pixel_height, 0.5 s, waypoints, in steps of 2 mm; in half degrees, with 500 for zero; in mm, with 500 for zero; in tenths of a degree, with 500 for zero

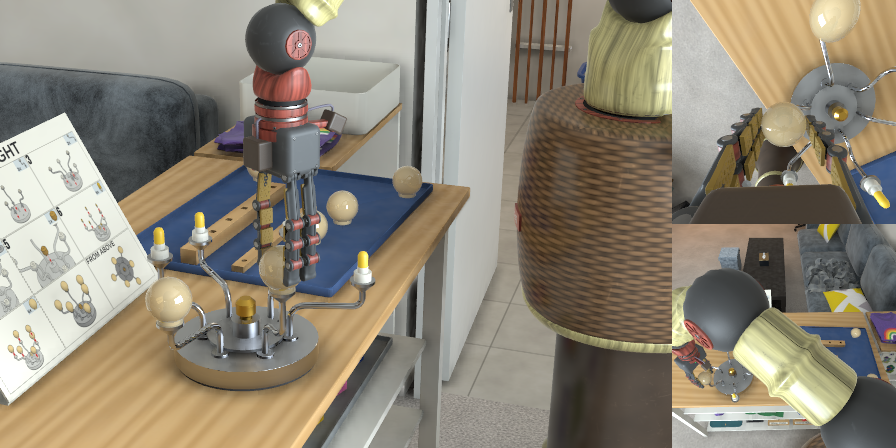R -65 550 1292, -1 100 -1, -66 0 75, 55. Base. Camera 1602, 0 36 93, 100 0 0

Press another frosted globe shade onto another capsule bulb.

R280255527501500499490 B500500500
